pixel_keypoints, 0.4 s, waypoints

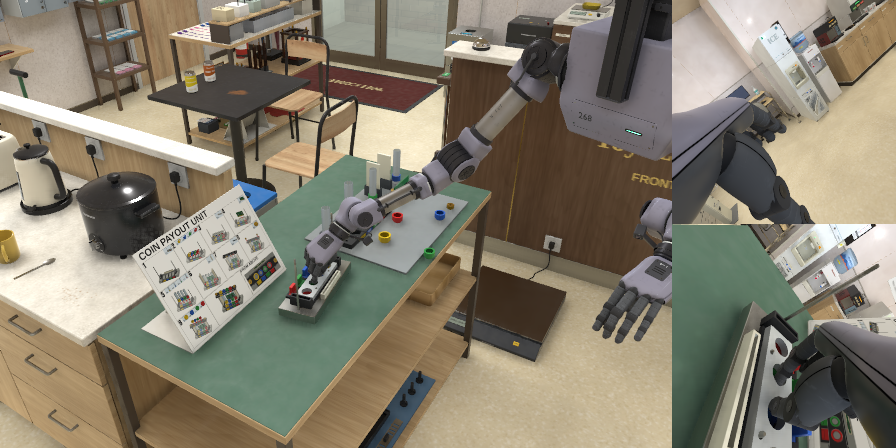R -57 153 1745, -29 75 59, -61 33 -72, 4, tips 14 34 124, 22 60 126, 5 45 62, -12 43 55, -28 40 50. L 513 180 1092, -26 90 36, 74 -5 67, 96, tips 15 12 123, 26 -105 124, 5 -106 125, -16 -106 122, -40 -102 103. Base. Camera 1116, -3 -84 -53

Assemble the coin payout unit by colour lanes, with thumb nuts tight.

R491532500483573502476580498t501492500i501508500m500499505r500498505l500498504 B499500500
